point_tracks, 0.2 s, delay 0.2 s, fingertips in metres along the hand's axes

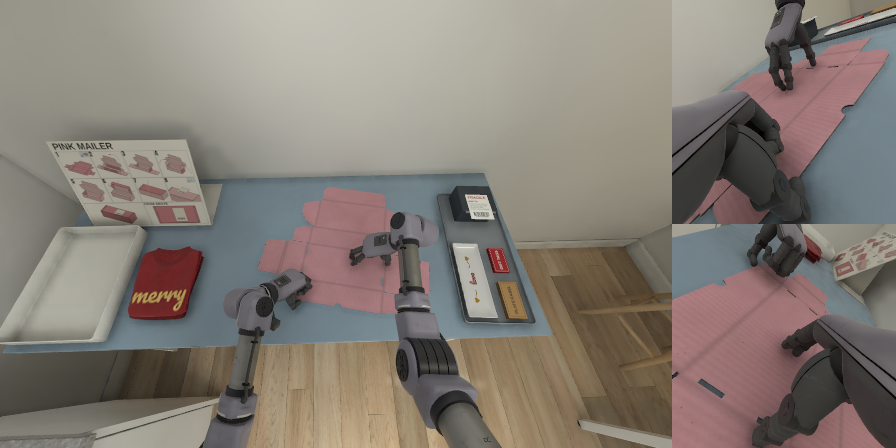R 115 125 826, -2 52 85, -100 -9 2, 96, tips 15 -8 123, 26 105 124, 5 106 125, -11 40 66, -27 38 60. L -91 215 785, 32 47 82, -63 76 -19, 13, tips 19 -11 110, 21 -35 72, 5 -43 74, -11 -40 66, -27 -37 60. Base. Camera 794, 0 -50 -87
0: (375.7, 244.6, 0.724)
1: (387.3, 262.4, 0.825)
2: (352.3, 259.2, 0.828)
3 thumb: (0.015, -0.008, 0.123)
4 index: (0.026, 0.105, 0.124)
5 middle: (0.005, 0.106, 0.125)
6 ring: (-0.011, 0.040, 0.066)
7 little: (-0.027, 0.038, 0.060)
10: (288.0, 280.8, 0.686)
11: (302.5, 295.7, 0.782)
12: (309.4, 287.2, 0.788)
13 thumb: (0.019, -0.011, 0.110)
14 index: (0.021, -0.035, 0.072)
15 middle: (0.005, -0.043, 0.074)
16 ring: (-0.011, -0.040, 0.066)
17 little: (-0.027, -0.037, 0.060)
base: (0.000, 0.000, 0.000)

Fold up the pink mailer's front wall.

0: (373.2, 249.9, 0.736)
1: (385.8, 267.7, 0.832)
2: (354.4, 266.1, 0.839)
3 thumb: (0.016, -0.008, 0.123)
5 middle: (0.005, 0.096, 0.129)
10: (281.7, 285.0, 0.670)
11: (303.4, 292.5, 0.771)
12: (308.8, 284.9, 0.771)
13 thumb: (0.016, -0.015, 0.108)
14 index: (0.021, -0.035, 0.073)
15 middle: (0.005, -0.044, 0.074)
